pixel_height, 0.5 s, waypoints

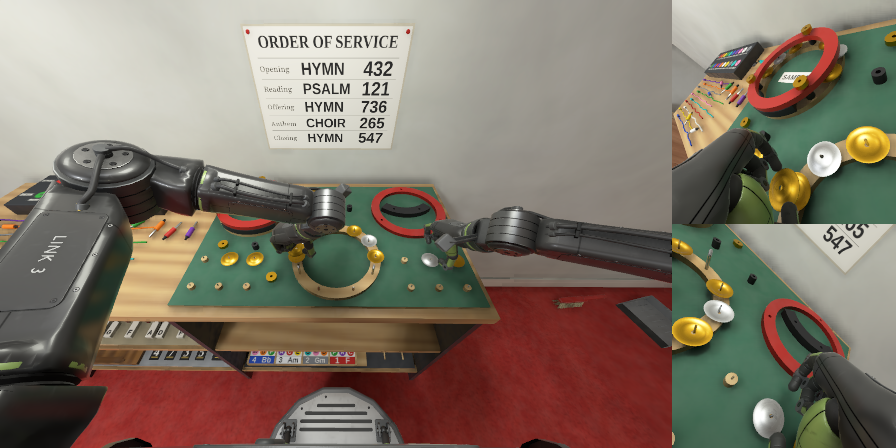R 252 469 349, -2 100 1, -20 -1 98, 31, tips 15 16 108, 16 79 108, 6 44 74, -9 40 66, -21 40 59. L -102 465 356, -1 100 -1, 87 0 -50, 23, tips 17 -21 106, 17 -72 108, 6 -44 64, -10 -42 57, -22 -41 52. Base. Head 0 46. Camera 517, 0 72 70, 100 0 0

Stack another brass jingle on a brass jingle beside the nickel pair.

R431253044500498499501t500500500i500500500m500500500r500500500l500500500 L295250048500500500485t500496499i501505498m500500500r500500500l501501501 B501499500
